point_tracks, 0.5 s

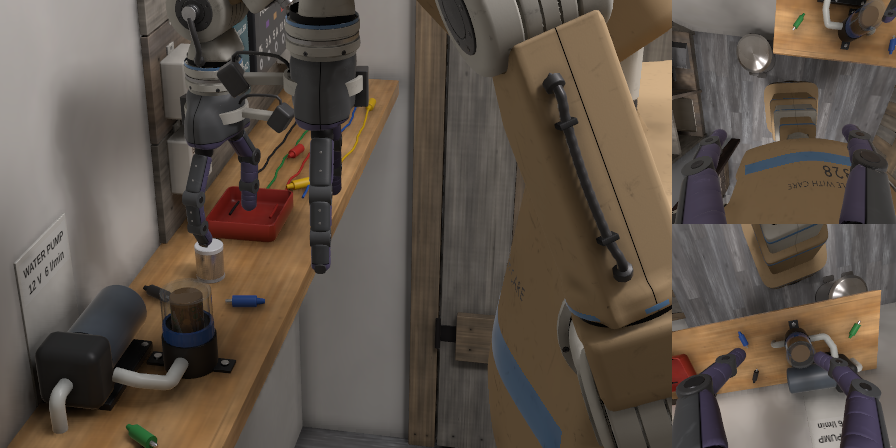R -120 -8 1212, 2 90 44, -43 41 -80, 77, tips 0 -52 147, 0 42 147. L -8 -7 968, 2 90 44, 6 -44 90, 126, tips 0 75 146, 0 -74 147. Base. Camera 707, -1 -90 -44
0: (216.0, 111.0, 1.159)
1: (246.0, 197.7, 1.251)
2: (200.1, 234.0, 1.173)
3: (0.000, -0.052, 0.147)
4: (0.000, 0.042, 0.147)
10: (322.9, 82.5, 0.915)
11: (331.3, 180.3, 1.034)
12: (319.8, 254.1, 0.903)
13: (0.000, 0.075, 0.146)
14: (0.000, -0.074, 0.147)
base: (0.000, 0.000, 0.000)

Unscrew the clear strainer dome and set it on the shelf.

0: (187.1, 143.5, 1.166)
1: (245.8, 243.9, 1.222)
2: (144.5, 247.8, 1.217)
3: (0.000, -0.054, 0.146)
4: (0.000, 0.053, 0.146)
10: (323.0, 82.5, 0.915)
11: (331.3, 180.3, 1.034)
12: (319.7, 254.1, 0.903)
